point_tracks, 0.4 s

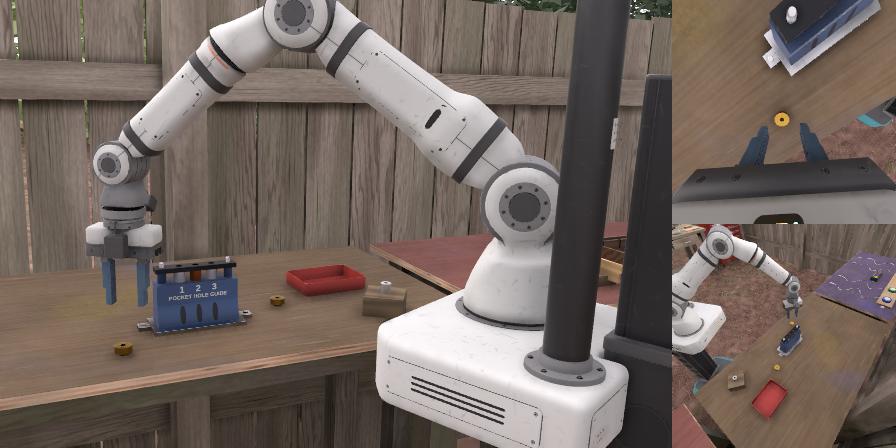R -345 121 1138, -3 98 21, 99 5 -9, 43. Base. Camera 469, 3 -98 -21
0: (123.2, 225.2, 1.113)
1: (107.6, 295.2, 1.141)
2: (144.4, 297.3, 1.135)
base: (0.000, 0.000, 0.000)

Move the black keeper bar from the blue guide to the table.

0: (139.9, 192.1, 1.136)
1: (127.7, 260.2, 1.173)
2: (157.8, 264.8, 1.148)
